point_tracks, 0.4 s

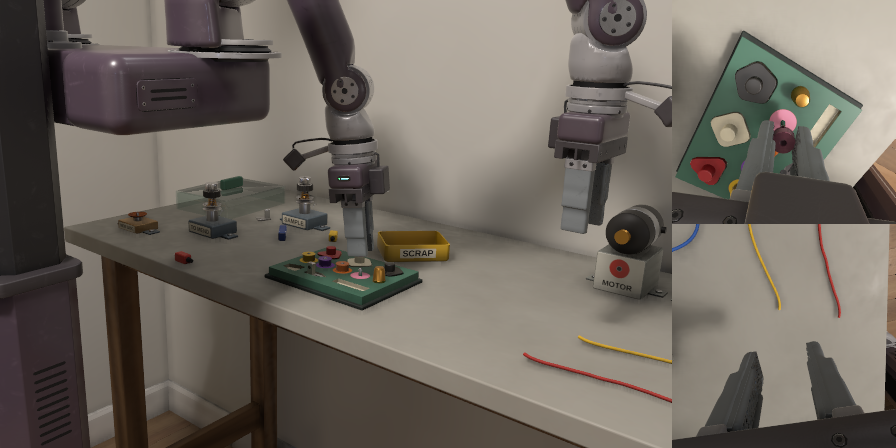R 290 -8 786, -2 96 27, -65 19 -74, 40. L 36 31 975, 8 97 23, -34 25 -91, 19. Base. Camera 356, 2 -96 -27
0: (594.8, 113.4, 0.754)
1: (591.3, 211.8, 0.808)
2: (572.2, 221.2, 0.764)
10: (353.4, 162.6, 0.947)
11: (355.4, 248.0, 0.958)
12: (363.7, 240.5, 0.993)
base: (0.000, 0.000, 0.000)

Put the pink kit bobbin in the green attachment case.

0: (594.6, 113.3, 0.754)
1: (591.1, 211.7, 0.808)
2: (572.0, 221.1, 0.764)
10: (353.3, 166.4, 0.949)
11: (357.5, 249.6, 0.968)
12: (361.7, 245.8, 0.986)
